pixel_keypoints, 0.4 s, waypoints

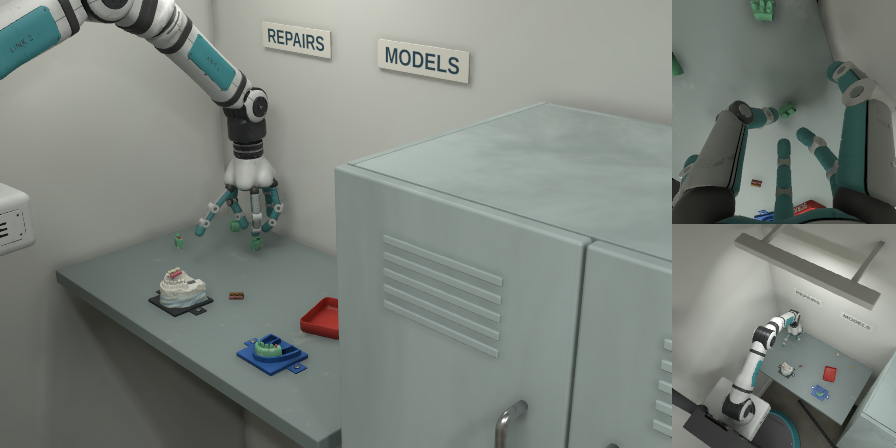R -169 3 1714, 2 93 37, 78 22 -59, 33, tips 0 -24 147, 79 -26 147, 15 20 147, -14 20 147, -111 -36 129. Base. Camera 695, -2 -93 -37

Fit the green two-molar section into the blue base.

R413418501409498500425506502t500501500i492503500m500499500r500500500l500500500 B500500500
